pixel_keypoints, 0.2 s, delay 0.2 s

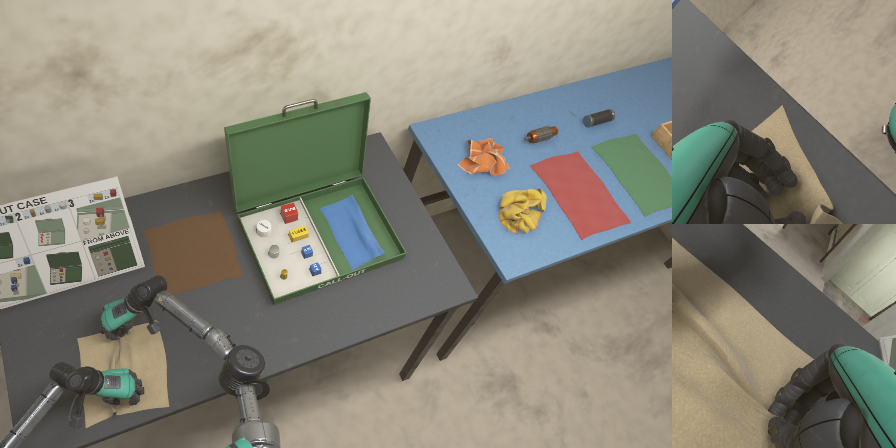R -604 308 1662, -18 55 82, -91 22 -35, 0, tips 16 44 122, 21 57 125, 4 55 125, -12 51 122, -28 53 110. L -556 465 1563, -17 54 82, -96 7 -25, 21, tips 15 -29 124, 21 -64 125, 4 -65 125, -13 -65 122, -28 -67 110. Base. Camera 1637, 12 -54 -83

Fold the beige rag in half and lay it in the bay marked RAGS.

R279636501288662501281665501t500509497i500492497m500497499r500501500l500500500 L283741503280765502299760503t500500500i500500500m500500500r500500500l500500500 B500500500
